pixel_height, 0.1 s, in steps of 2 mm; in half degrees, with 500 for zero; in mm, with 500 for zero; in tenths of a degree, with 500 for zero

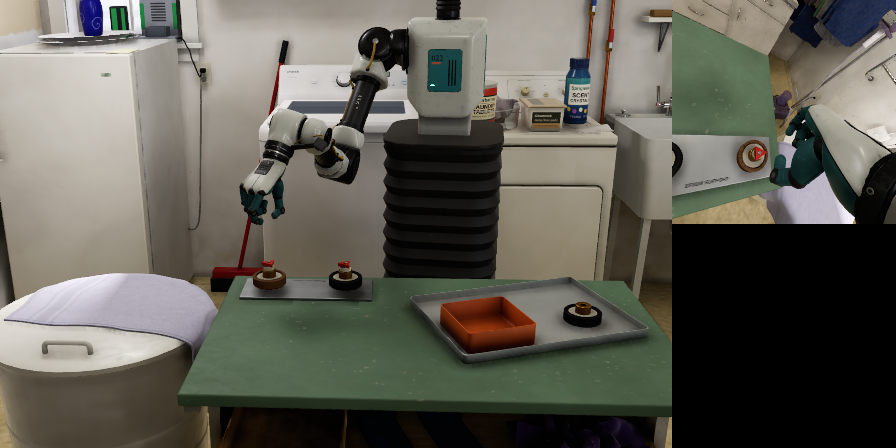R -156 517 1595, 0 100 0, -55 0 -83, 21, tips 17 22 106, 17 72 107, 6 44 75, -10 40 66, -21 39 60. Base. Camera 1494, 0 31 95, 100 1 0

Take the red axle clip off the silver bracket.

R266226485500500500501t500500500i500500500m500500500r500500500l500500500 B500500500
